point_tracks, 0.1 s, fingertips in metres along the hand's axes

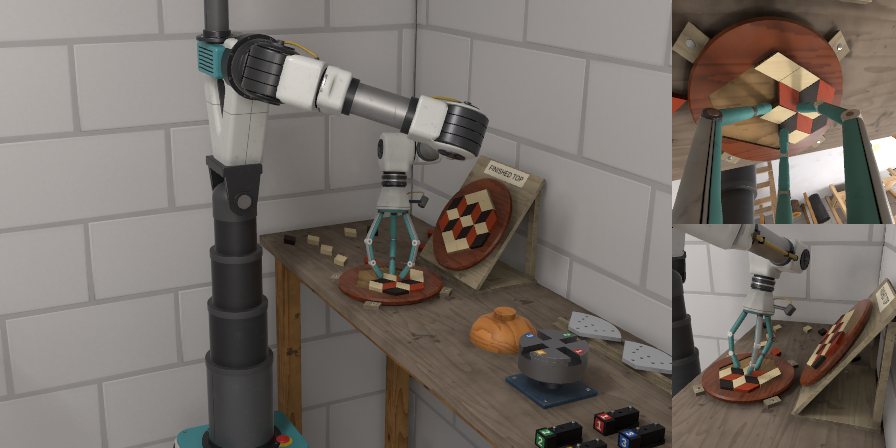R 130 116 2140, -3 100 3, -9 2 -100, 44, tips 0 -28 200, 24 14 200, -24 14 200. Base. Camera 1596, 0 -95 -30
0: (392.0, 221.2, 2.137)
1: (391.0, 271.3, 2.171)
2: (390.2, 273.4, 2.108)
3 thumb: (0.000, -0.028, 0.200)
4 index: (0.024, 0.014, 0.200)
5 middle: (-0.024, 0.014, 0.200)
base: (0.000, 0.000, 0.000)

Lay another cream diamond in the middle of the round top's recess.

0: (393.0, 218.6, 2.137)
1: (391.9, 268.7, 2.172)
2: (391.2, 270.7, 2.109)
3 thumb: (0.000, -0.028, 0.199)
4 index: (0.024, 0.015, 0.200)
